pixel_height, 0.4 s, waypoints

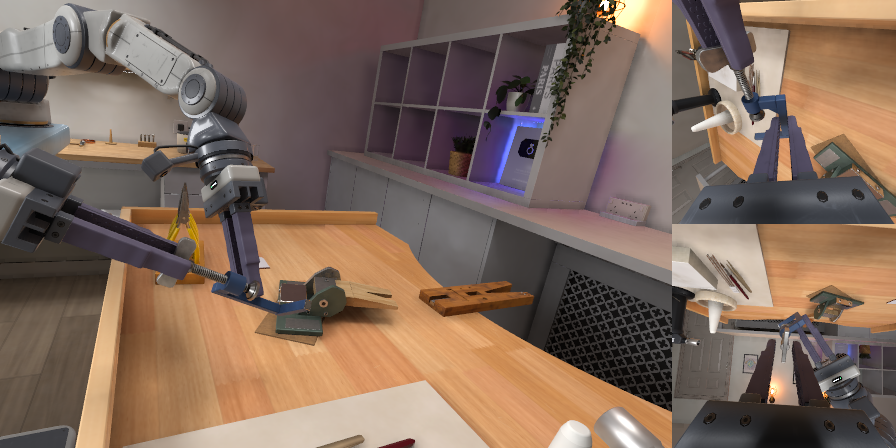R -134 152 343, 82 43 38, -41 -2 91, 24. L -73 208 414, 35 83 -43, -57 55 61, 11. Camera 321, 4 27 96, 99 -14 0

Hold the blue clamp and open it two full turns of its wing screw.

R173258169515508506540 L249286115500500500489
